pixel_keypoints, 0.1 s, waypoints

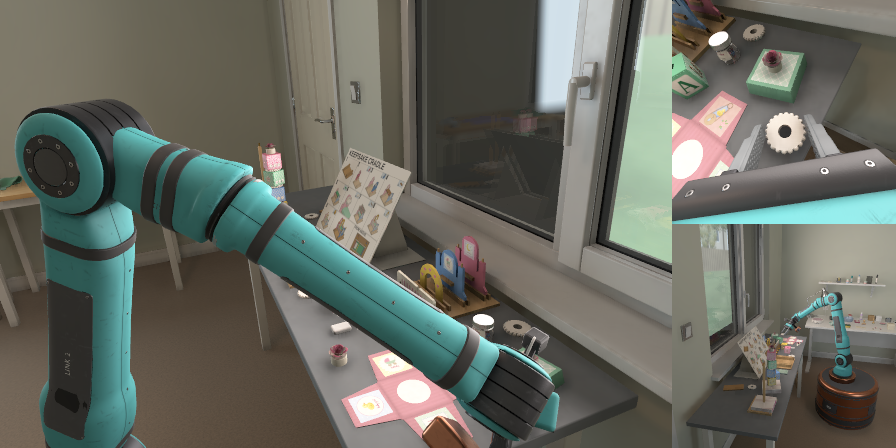R 280 283 677, 40 42 81, 87 12 -49, 55. Base. Camera 553, -7 -93 -35

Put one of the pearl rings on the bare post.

R664710500641722497685733518
